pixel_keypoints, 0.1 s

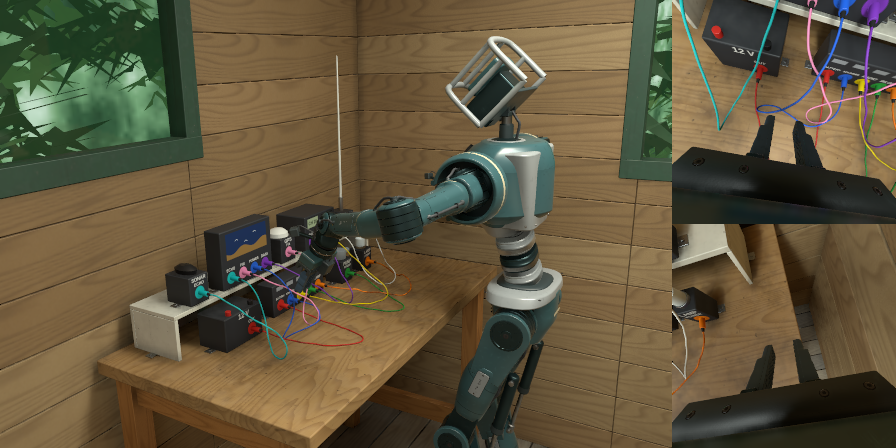R 341 -24 2279, -39 78 49, 55 -23 80, 27. L -87 165 1634, -39 78 49, 54 -24 81, 27. Base. Camera 1559, -3 -97 -26

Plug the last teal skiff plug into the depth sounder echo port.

done
